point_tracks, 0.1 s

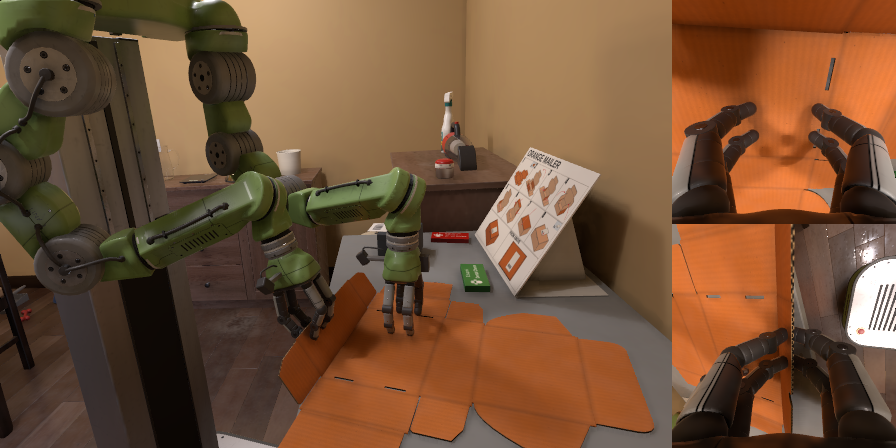R -34 185 774, 38 91 15, -85 28 45, 0, tips 18 -2 144, 18 12 146, -18 12 146, -18 -2 143. L 135 184 861, 7 95 29, 35 -30 89, 61, tips 19 38 147, 18 -39 147, -18 -38 147, -18 39 147. Base. Camera 1255, -7 -96 -29
0: (288.7, 266.8, 0.757)
1: (320.4, 326.6, 0.770)
2: (311.1, 328.6, 0.779)
3: (0.018, -0.002, 0.144)
4: (0.018, 0.012, 0.146)
5: (-0.018, 0.012, 0.146)
6: (-0.018, -0.002, 0.143)
10: (402.0, 260.0, 0.826)
11: (408.0, 307.0, 0.897)
12: (399.2, 327.0, 0.825)
13: (0.019, 0.038, 0.147)
14: (0.018, -0.039, 0.147)
15: (-0.018, -0.038, 0.147)
16: (-0.018, 0.039, 0.147)
base: (0.000, 0.000, 0.000)

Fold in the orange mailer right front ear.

0: (289.0, 266.7, 0.758)
1: (320.6, 326.4, 0.771)
2: (311.3, 328.4, 0.780)
3: (0.018, 0.012, 0.136)
4: (0.018, -0.002, 0.140)
5: (-0.018, -0.003, 0.140)
6: (-0.018, 0.010, 0.137)
10: (402.0, 268.0, 0.832)
11: (407.9, 314.3, 0.902)
12: (399.2, 334.6, 0.831)
14: (0.018, -0.038, 0.147)
16: (-0.018, 0.038, 0.147)
